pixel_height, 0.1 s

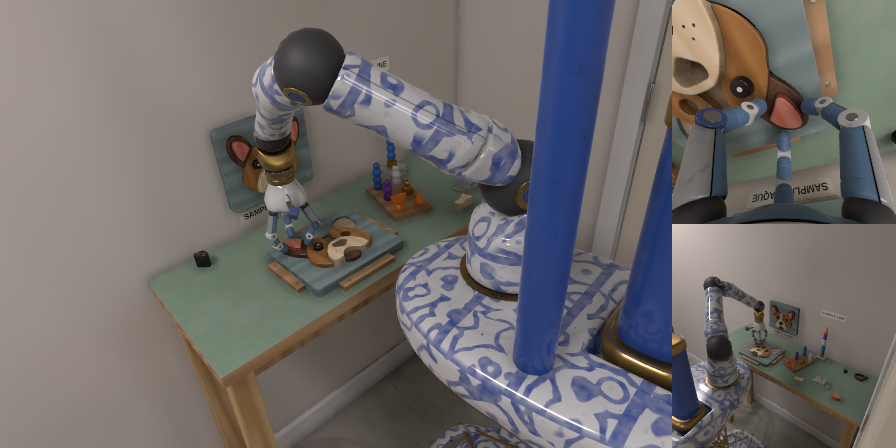R -164 576 888, 1 100 0, -97 1 22, 45, tips 0 -31 147, 27 15 147, -26 15 146. Base. Camera 622, -6 52 85, 99 12 0

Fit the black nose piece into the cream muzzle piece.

R288235056500503500501t500500500i500500500m500500500
